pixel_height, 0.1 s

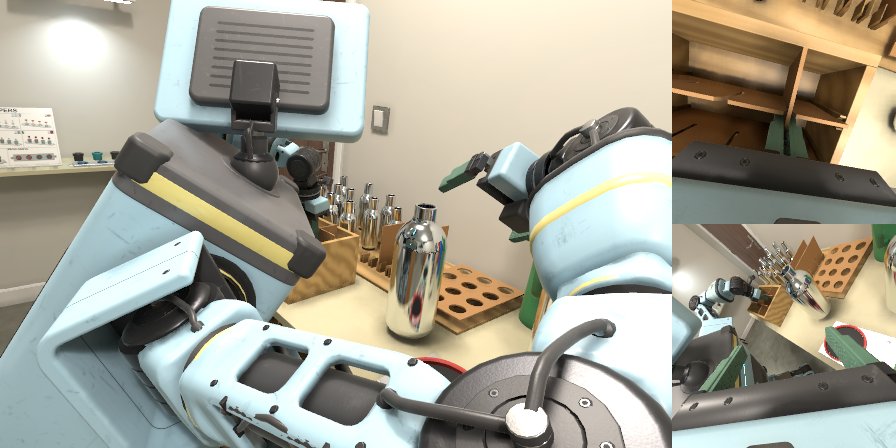R 209 150 558, -22 48 85, 86 50 -5, 110. L -30 413 1108, 16 98 13, 64 0 -77, 4. Base. Camera 542, 2 32 95, 100 -8 0

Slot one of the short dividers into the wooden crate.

R483208392 L312237129500500500520 B500500500
